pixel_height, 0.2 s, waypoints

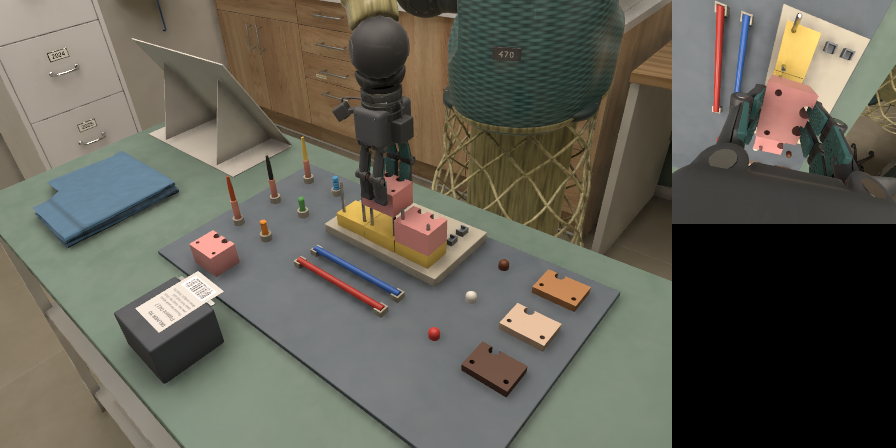R 40 469 762, 1 100 1, 69 -1 72, 54. Base. Camera 618, -6 58 81, 100 10 0

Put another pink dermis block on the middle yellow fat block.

R386192131500500500490 B500500500
